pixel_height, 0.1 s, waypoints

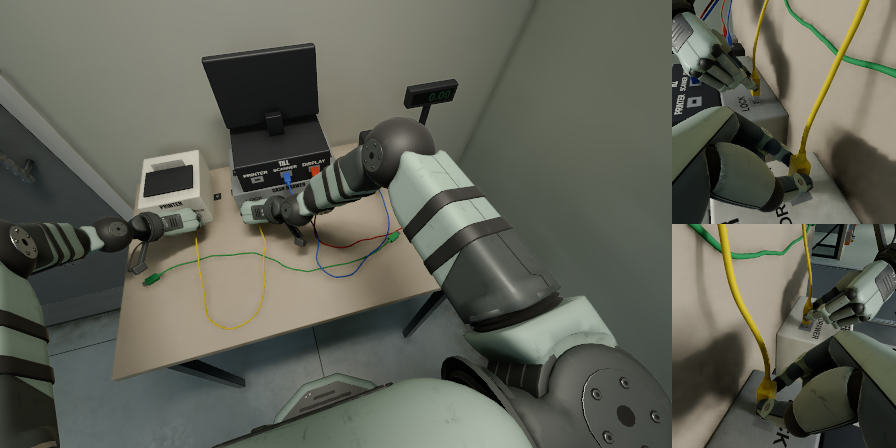R -208 618 450, -21 70 68, -97 -5 -24, 3, tips 13 28 104, 13 51 106, 6 38 53, -8 36 47. L -364 619 415, -15 78 61, -96 2 -27, 3, tips 14 -29 105, 13 -51 105, 6 -38 52, -8 -36 47. Base. Head -17 56. Camera 664, 0 83 55, 100 0 0

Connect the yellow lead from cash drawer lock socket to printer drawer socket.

R256210046500499500497t501519493i503480492m500500500r500500500 L194222044499500500497t501480493i503518493r500501500 B500500500 E504498
